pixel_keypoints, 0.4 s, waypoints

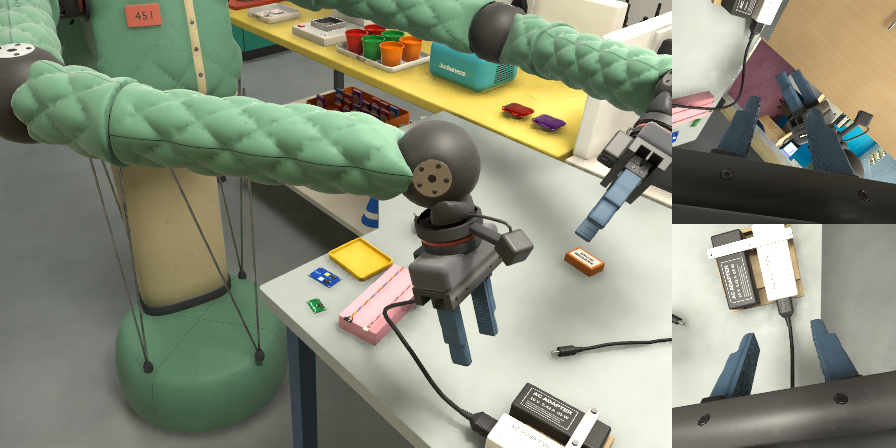R 155 129 680, 26 90 34, -64 43 -64, 50. L 308 -1 723, -65 74 -16, -12 -30 -95, 44. Camera 639, 0 -82 -57

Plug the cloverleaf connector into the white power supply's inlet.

R614526499650644499619694499 L812389500
